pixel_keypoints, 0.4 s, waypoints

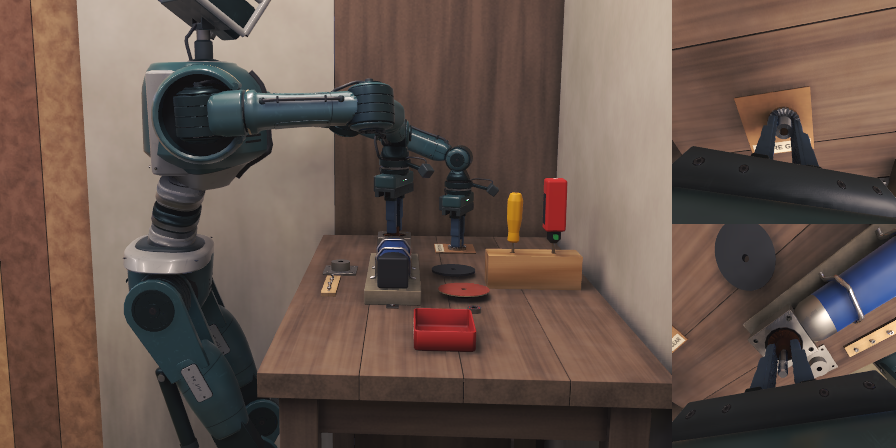R 130 5 1844, 1 98 20, -46 18 -87, 20. L 305 43 2072, 1 98 18, -45 17 -88, 20. Base. Camera 448, 0 -98 -18

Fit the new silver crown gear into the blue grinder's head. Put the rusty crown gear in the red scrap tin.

R557383495558463490555464499 L620456501618527505620525496 B500500500
